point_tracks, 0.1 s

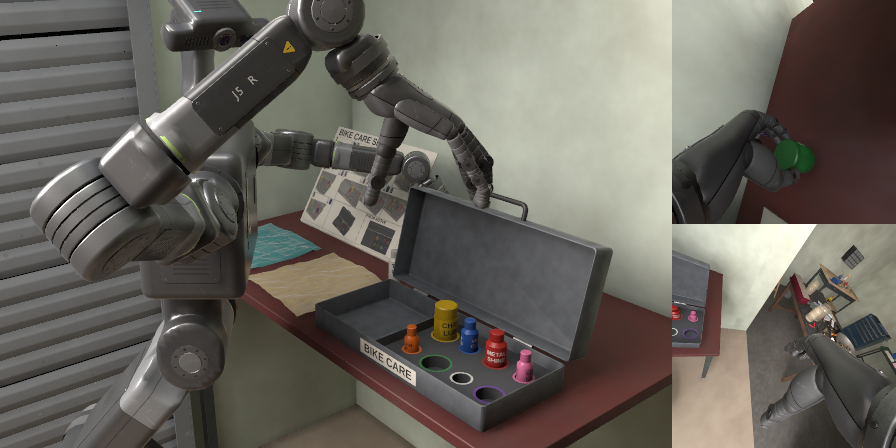R 97 -33 814, 2 94 34, 100 -3 1, 96, tips 15 -12 123, 21 106 124, 4 106 125, -13 107 122, -28 104 102. L 299 53 1826, 5 91 42, -96 -8 28, 42, tips 15 -16 124, 24 -72 125, 6 -73 125, -10 -40 63, -21 -40 56. Base. Camera 736, -2 -94 -34
0: (425.1, 83.8, 0.773)
1: (370.6, 194.5, 0.813)
2: (475.5, 191.5, 0.815)
3: (0.015, -0.012, 0.123)
4: (0.021, 0.106, 0.124)
5: (0.004, 0.106, 0.125)
6: (-0.013, 0.107, 0.122)
7: (-0.028, 0.104, 0.102)
10: (456.9, 199.7, 1.776)
11: (443.3, 243.2, 1.835)
12: (468.3, 245.4, 1.818)
13: (0.015, -0.016, 0.124)
14: (0.024, -0.072, 0.125)
15: (0.006, -0.073, 0.125)
16: (-0.010, -0.040, 0.063)
17: (-0.021, -0.040, 0.056)
base: (0.000, 0.000, 0.000)

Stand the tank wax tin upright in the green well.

0: (425.0, 83.8, 0.773)
1: (370.7, 194.6, 0.813)
2: (475.6, 191.4, 0.815)
10: (456.9, 199.7, 1.776)
11: (446.3, 243.5, 1.833)
12: (465.3, 245.2, 1.820)
13: (0.017, -0.037, 0.120)
14: (0.023, -0.062, 0.123)
15: (0.006, -0.062, 0.122)
16: (-0.010, -0.040, 0.061)
17: (-0.021, -0.040, 0.054)
